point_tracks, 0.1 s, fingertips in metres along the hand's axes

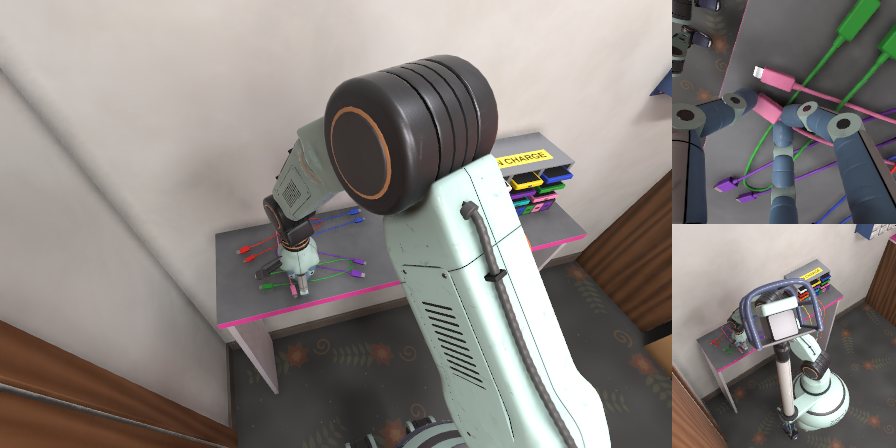R -83 134 745, 1 66 76, -20 -74 64, 15, tips 0 -34 148, 5 2 144, -6 3 144. Base. Head -15 50. Camera 1524, 0 -64 -77
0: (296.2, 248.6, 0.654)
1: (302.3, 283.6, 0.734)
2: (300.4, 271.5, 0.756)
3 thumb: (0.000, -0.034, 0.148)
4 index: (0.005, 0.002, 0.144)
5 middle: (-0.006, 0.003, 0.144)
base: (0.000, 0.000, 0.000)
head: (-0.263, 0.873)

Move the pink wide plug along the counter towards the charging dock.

0: (296.5, 248.6, 0.651)
1: (302.4, 281.9, 0.734)
2: (300.9, 272.5, 0.751)
3 thumb: (0.000, -0.025, 0.146)
4 index: (-0.007, -0.005, 0.136)
5 middle: (0.001, 0.000, 0.141)
